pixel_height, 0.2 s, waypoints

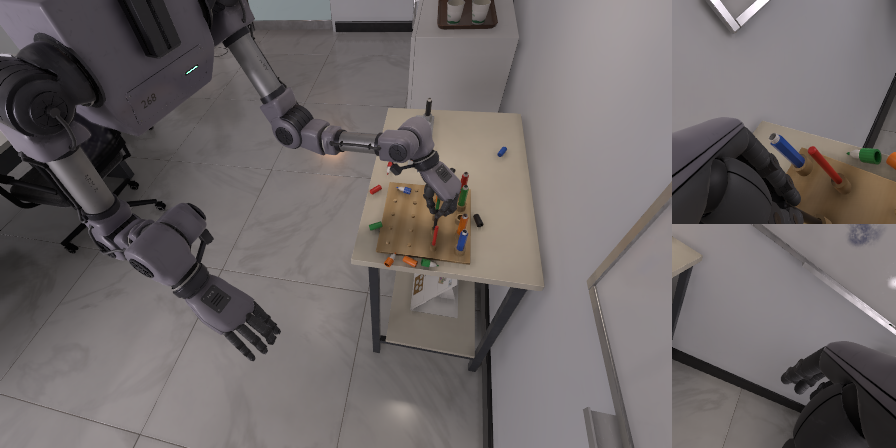R -236 641 295, 0 100 0, 88 0 -47, 96, tips 15 -12 123, 26 105 124, 5 106 125, -16 106 122, -40 102 103. L 197 747 634, 0 100 0, -73 0 69, 3, tips 15 -35 125, 21 -52 126, 5 -53 126, -11 -40 66, -27 -38 60. Base. Camera 849, -8 77 63, 100 10 0

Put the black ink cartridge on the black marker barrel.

R247321208 L436211102500500500497t502482494i500505497m500505496r500500497l500500497 B500500500
